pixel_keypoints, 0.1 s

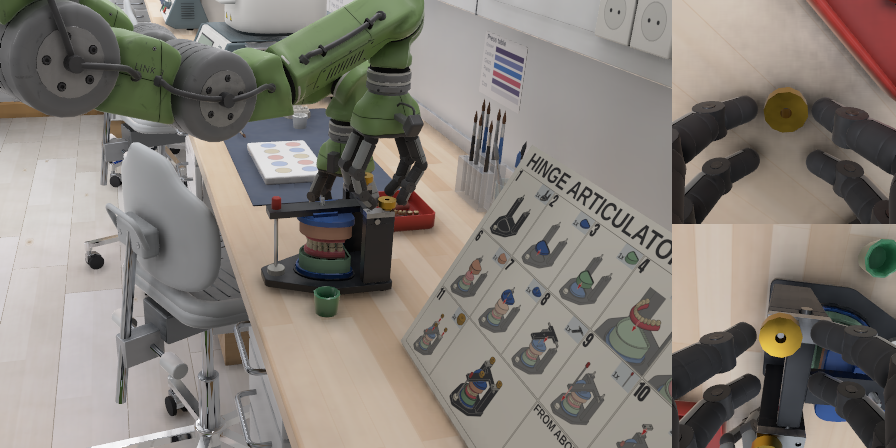R 64 -44 1086, -4 91 40, -91 13 -38, 32, tips 18 -24 147, 18 24 146, -18 23 147, -18 -24 146. L 11 -5 1314, -4 91 41, 86 24 -45, 32, tips 19 24 147, 18 -24 147, -18 -23 147, -18 23 146. Base. Camera 1396, 4 -91 -41

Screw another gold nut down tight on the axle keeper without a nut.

R544333495550448506529464485t500500500i500500500m500499499r500501500 L509396500519501499492489501t500500500i500499499m500500500r500500500 B500500500
